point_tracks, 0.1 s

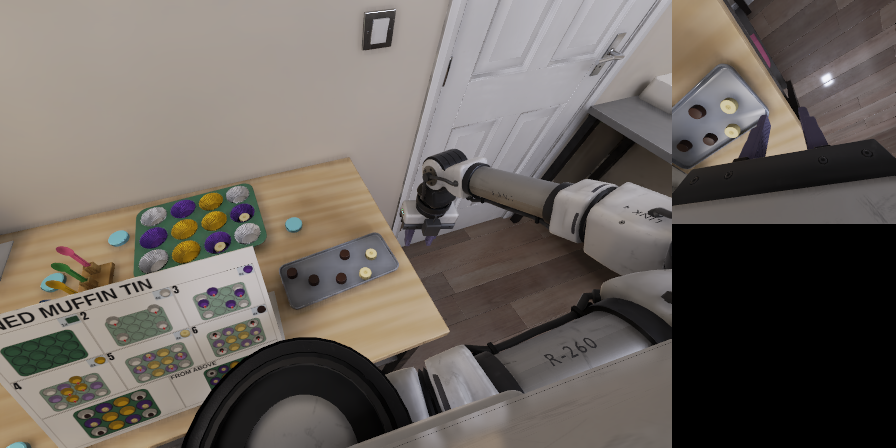R 201 39 699, 0 62 79, 100 -1 1, 41. Base. Head -16 52. Camera 668, 0 -61 -79
0: (429.7, 206.6, 0.605)
1: (404.8, 239.3, 0.699)
2: (429.5, 238.9, 0.699)
base: (0.000, 0.000, 0.000)
head: (-0.281, 0.908)

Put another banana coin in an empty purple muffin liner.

0: (429.6, 206.6, 0.605)
1: (404.8, 239.3, 0.699)
2: (429.4, 238.9, 0.699)
base: (-0.003, 0.030, 0.000)
